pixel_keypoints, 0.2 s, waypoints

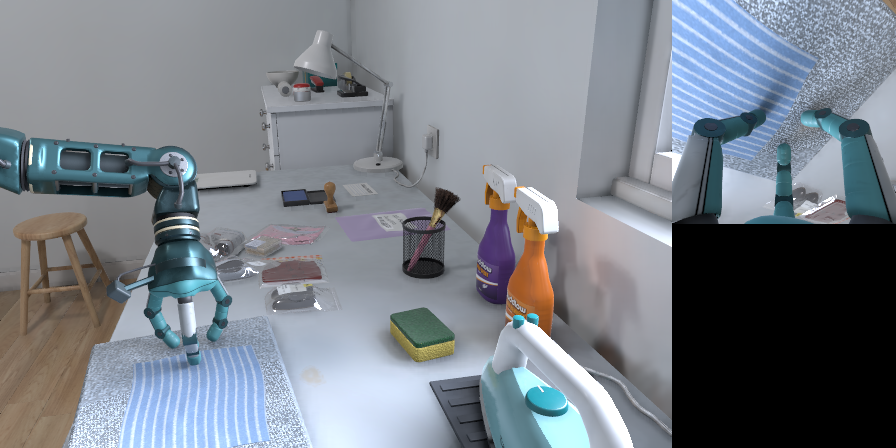R -207 170 792, 3 92 38, -26 -36 90, 48, tips 0 -33 153, 27 16 152, -27 16 152. Camera 453, -4 -94 -34

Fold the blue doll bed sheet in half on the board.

R346557527358682531357647523t500502500i501500500m499501500
